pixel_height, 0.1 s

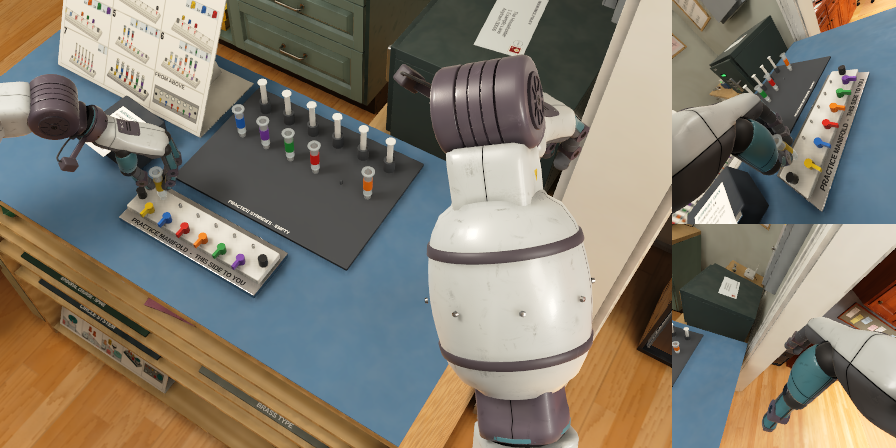R 201 696 546, 0 100 0, 76 0 65, 119, tips 21 -14 152, 30 130 154, 6 130 155. L -360 1107 878, 2 100 1, -95 3 -31, 6, tips 22 -45 153, 34 -73 154, 9 -69 154. Base. Camera 1189, -1 82 57, 100 2 0

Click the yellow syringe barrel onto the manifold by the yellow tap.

R513180492t500500500m500500500 L156180081500500500498t500500500i500499500m500499501 B500500500
